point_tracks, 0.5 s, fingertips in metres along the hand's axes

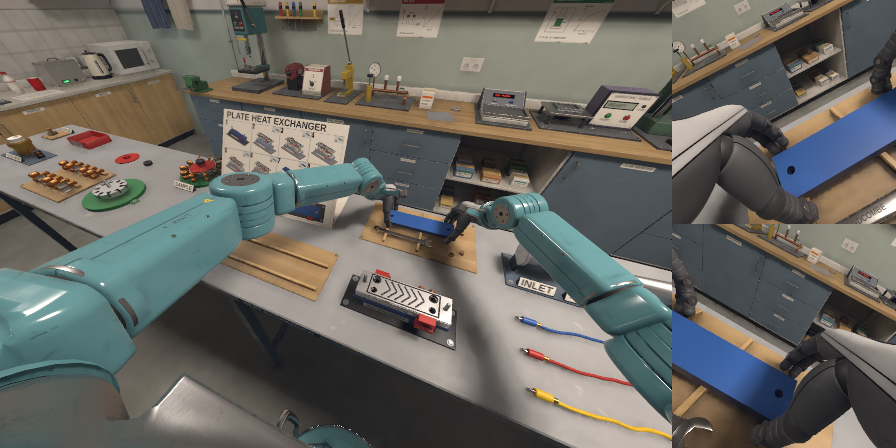R 332 16 663, -28 60 75, 37 -65 66, 72, tips 15 3 125, 21 91 125, 4 90 125. L 174 -29 705, 29 76 58, -37 64 -67, 72, tips 15 -3 124, 21 -90 125, 4 -91 125. Base. Head 22 44. Camera 498, 0 -72 -69
0: (478.7, 201.1, 0.573)
1: (447.1, 239.5, 0.632)
2: (448.3, 218.6, 0.693)
3 thumb: (0.015, 0.003, 0.125)
4 index: (0.021, 0.091, 0.125)
5 middle: (0.004, 0.090, 0.125)
10: (384.3, 180.4, 0.636)
11: (387.4, 223.3, 0.674)
12: (393.3, 205.1, 0.736)
13 thumb: (0.015, -0.003, 0.124)
14 index: (0.021, -0.090, 0.125)
15 middle: (0.004, -0.091, 0.125)
base: (0.000, 0.000, 0.000)
head: (0.385, 0.768)

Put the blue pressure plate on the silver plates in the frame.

0: (478.4, 201.5, 0.574)
1: (447.0, 238.3, 0.637)
2: (448.1, 220.1, 0.690)
3 thumb: (0.015, 0.011, 0.125)
4 index: (0.021, 0.081, 0.125)
5 middle: (0.004, 0.081, 0.125)
10: (384.2, 180.9, 0.637)
11: (387.7, 222.4, 0.680)
12: (392.8, 206.7, 0.733)
13 thumb: (0.015, -0.012, 0.124)
14 index: (0.021, -0.081, 0.125)
15 middle: (0.004, -0.082, 0.125)
